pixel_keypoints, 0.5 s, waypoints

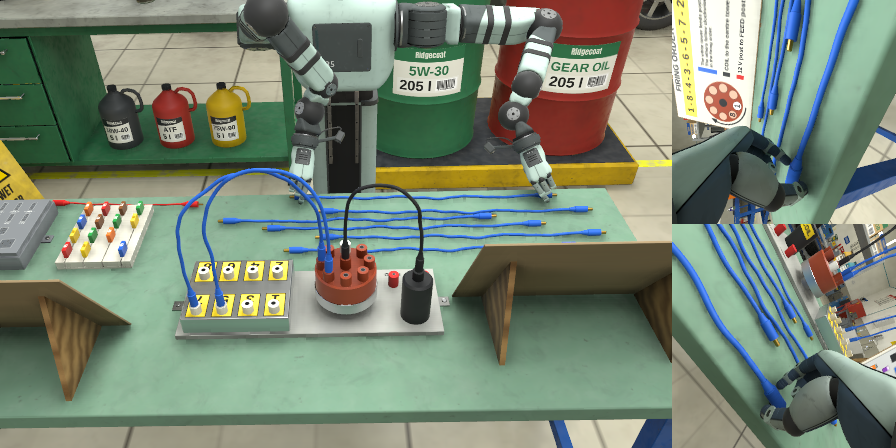R -83 -69 1438, -18 76 62, -3 63 -78, 14, tips 13 21 104, 13 58 105, 5 36 62, -9 33 55. L 497 -72 1421, 52 67 52, 2 -62 78, 14, tips 13 -21 105, 13 -58 105, 5 -36 62, -8 -34 55. Base. Camera 856, -2 -78 -63

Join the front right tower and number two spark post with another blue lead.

R472394500465452498464461503t500506501i501491500m500500501r500500500 L688399500705449497707458503t500492500i500507500m500500500r500500500 B500500500
